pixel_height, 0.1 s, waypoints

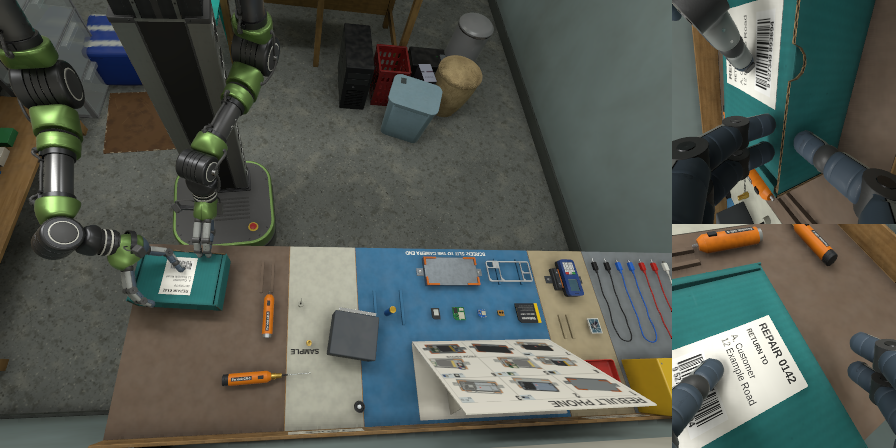R -323 857 198, 57 66 -49, -43 -27 -86, 92, tips 0 -54 146, 12 56 147, -12 55 147. L -244 883 297, -1 57 -82, 1 82 57, 13, tips 0 16 145, 12 -15 147, -12 -14 147. Base. Camera 958, 11 91 41, 99 -12 0

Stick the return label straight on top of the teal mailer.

R167277096499500501511t500490498i500500500m500499500 L205250075501500500501t500500499i500501500m500500500 B500501500
